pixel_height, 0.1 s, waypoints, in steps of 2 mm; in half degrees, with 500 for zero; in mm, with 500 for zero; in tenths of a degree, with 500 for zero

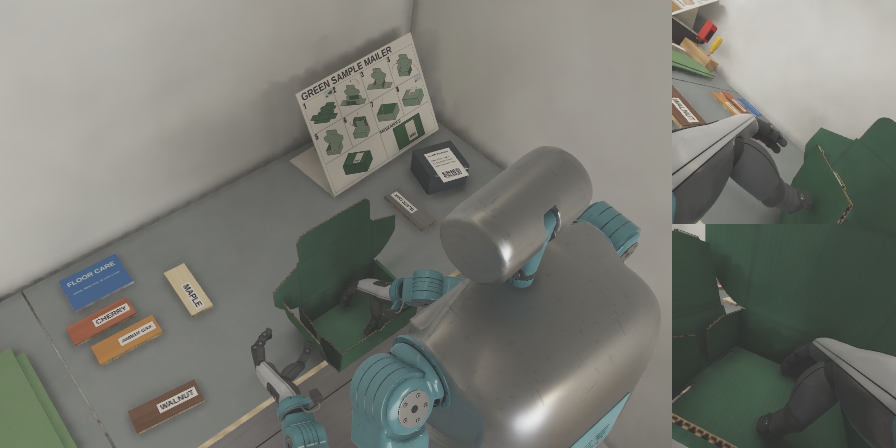R 61 1341 883, -37 91 -20, -58 -6 81, 72, tips 15 3 124, 21 90 126, 4 91 125. L -89 1242 756, 28 7 96, 96 4 -28, 72, tips 16 -3 125, 21 -90 125, 4 -90 126. Base. Camera 2181, 1 75 66, 100 -1 0

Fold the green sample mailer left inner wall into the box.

R356318414500500499503t497499500i500499500m498504501 L299328469480507474501t501500501i500500500m500500499 B500500500
